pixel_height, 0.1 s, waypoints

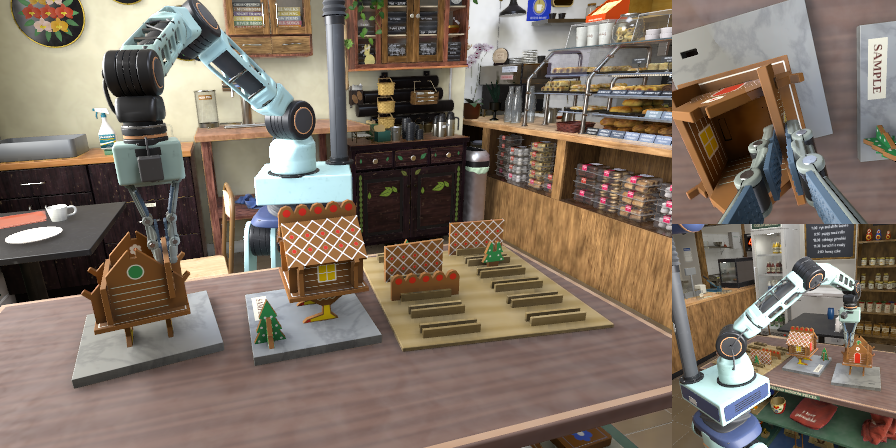R -294 261 680, 0 100 0, 92 0 39, 7. Base. Camera 427, -1 31 95, 100 4 0

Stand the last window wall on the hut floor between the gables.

R165251164499499500498 B500501500
